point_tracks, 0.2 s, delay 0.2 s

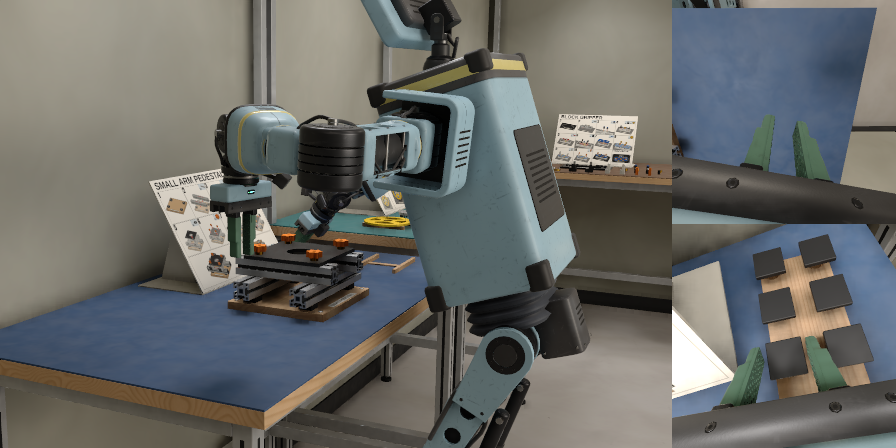R -116 58 2449, -56 69 46, 51 -15 85, 46. L -169 46 1522, -1 98 17, -62 13 -77, 22. Base. Camera 525, 1 -98 -17
0: (317.8, 214.4, 2.394)
1: (288.5, 245.0, 2.421)
2: (301.1, 241.1, 2.477)
10: (240.2, 182.2, 1.501)
11: (232.7, 250.2, 1.506)
12: (249.1, 246.6, 1.538)
base: (0.000, 0.000, 0.000)

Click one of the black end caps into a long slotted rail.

0: (317.8, 214.6, 2.394)
1: (292.3, 243.9, 2.438)
2: (297.3, 242.4, 2.460)
10: (240.0, 182.3, 1.501)
11: (232.6, 250.3, 1.506)
12: (248.9, 246.7, 1.538)
